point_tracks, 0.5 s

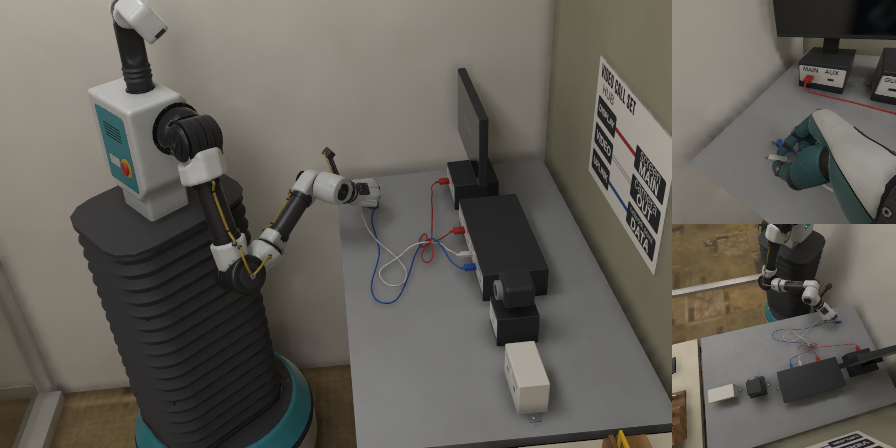R 69 -77 2092, -9 25 96, 96 -22 15, 0, tips 15 37 124, 16 58 125, 7 44 67, -10 42 60, -21 40 54. Base. Camera 1192, -10 -82 -57
0: (365.7, 182.2, 1.976)
1: (356.4, 196.0, 2.090)
2: (363.4, 194.4, 2.093)
3: (0.015, 0.037, 0.124)
4: (0.016, 0.058, 0.125)
5: (0.007, 0.044, 0.067)
6: (-0.010, 0.042, 0.060)
7: (-0.021, 0.040, 0.054)
base: (0.000, 0.000, 0.000)

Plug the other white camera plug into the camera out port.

0: (365.5, 180.7, 1.973)
1: (356.2, 194.6, 2.087)
2: (363.2, 193.0, 2.090)
3: (0.016, 0.040, 0.123)
4: (0.017, 0.055, 0.124)
6: (-0.010, 0.041, 0.060)
7: (-0.021, 0.041, 0.054)
